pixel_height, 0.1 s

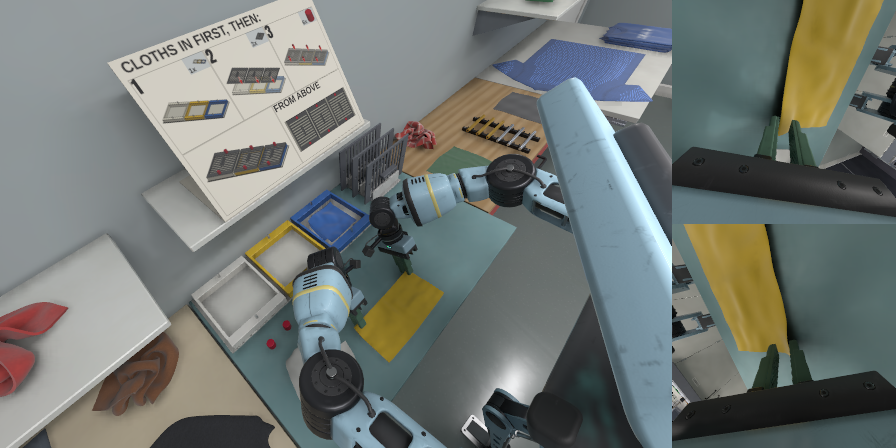R 140 792 479, 33 89 -32, -63 46 62, 16. L -11 791 323, 33 88 -34, 64 -47 -61, 16. Base. Camera 821, -7 76 65, 100 9 0

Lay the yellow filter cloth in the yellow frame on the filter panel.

R403265039503500503503 L355317041503500503503 B500500500
